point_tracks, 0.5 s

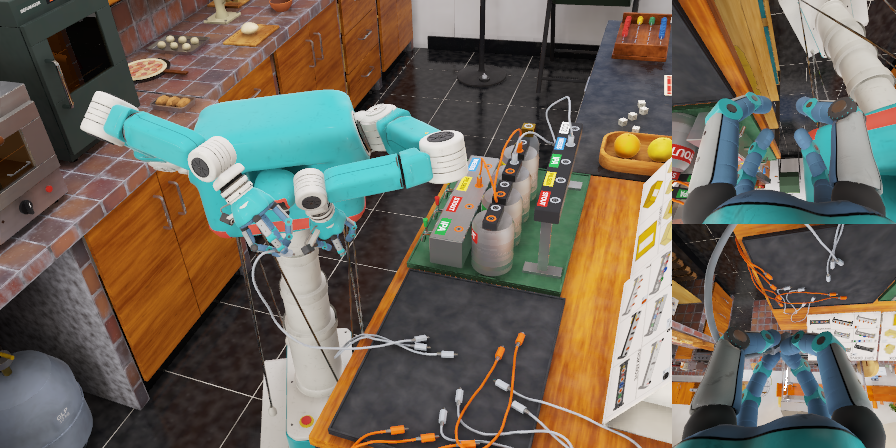R -101 44 1297, 61 78 14, 79 -61 -6, 6, tips 0 -14 121, 5 0 115, 0 5 116, -15 0 121. L 5 43 1595, 28 54 80, -91 41 4, 36, tips 0 25 123, 25 0 123, 0 -25 123, -25 0 123. Base. Camera 1138, -11 -80 -59
0: (242.9, 197.1, 1.281)
1: (277.2, 250.2, 1.298)
2: (287.7, 242.1, 1.296)
3: (0.000, -0.014, 0.121)
4: (0.005, 0.000, 0.115)
5: (0.000, 0.005, 0.116)
6: (-0.015, 0.000, 0.121)
10: (322.3, 213.0, 1.499)
11: (326.4, 245.9, 1.596)
12: (348.2, 236.2, 1.594)
13: (0.000, 0.025, 0.123)
14: (0.025, 0.000, 0.123)
15: (0.000, -0.025, 0.123)
16: (-0.025, 0.000, 0.123)
base: (0.000, 0.000, 0.000)

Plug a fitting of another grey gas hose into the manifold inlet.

0: (249.4, 208.4, 1.310)
1: (279.2, 262.9, 1.315)
2: (287.4, 257.3, 1.322)
3: (0.000, 0.009, 0.105)
4: (-0.014, 0.000, 0.100)
5: (0.000, -0.015, 0.100)
6: (0.017, -0.001, 0.096)
10: (339.0, 220.7, 1.464)
11: (335.3, 264.7, 1.536)
12: (355.5, 253.1, 1.555)
16: (-0.025, 0.000, 0.122)
base: (0.001, 0.000, 0.001)
